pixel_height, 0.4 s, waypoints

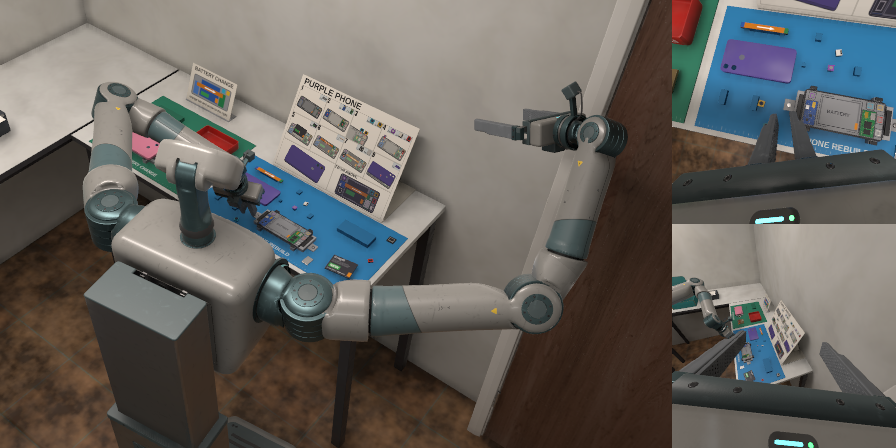R 411 943 1272, -49 44 75, 86 13 49, 128. L -176 1484 1522, 13 91 40, 96 0 -29, 20. Base. Camera 1537, 4 71 70, 100 -5 0

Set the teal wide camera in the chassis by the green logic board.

R504119594500500500500 L236210032499490500500 B500500500
